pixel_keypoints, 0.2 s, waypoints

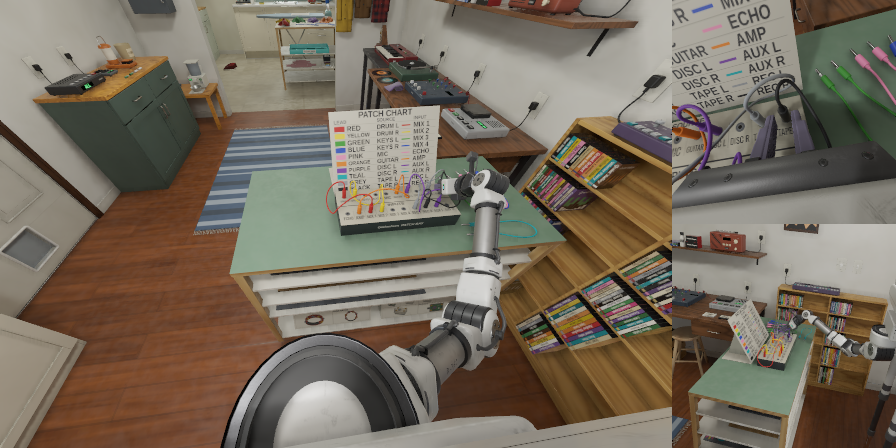R 379 -135 803, -10 -14 99, 99 -10 8, 21. Base. Camera 1357, 0 -66 -75

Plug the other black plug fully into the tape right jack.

R635438443604441451616440451 B500500500
